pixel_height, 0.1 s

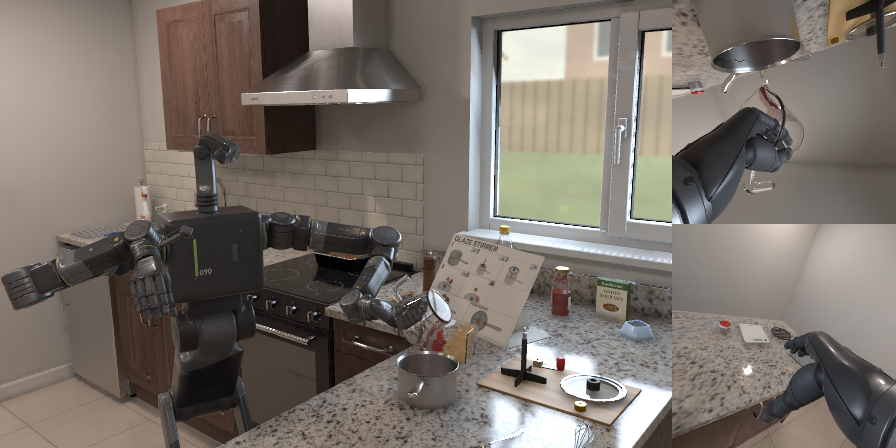R -377 440 1311, 35 88 -31, 7 -36 -93, 96, tips 15 -12 123, 21 106 124, 4 106 125, -13 107 122, -28 104 102. L 201 501 1533, 66 -68 -33, -23 -60 77, 0, tips 15 -44 123, 21 -61 125, 4 -57 125, -13 -58 120, -27 -60 109. Base. Camera 744, 0 19 98, 100 3 0

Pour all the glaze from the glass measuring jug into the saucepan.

R167310304t500500500i500500500m500500500r500500500l500500500 L419298244499500500500t498470483i500509497m501509496r500503499l498501500
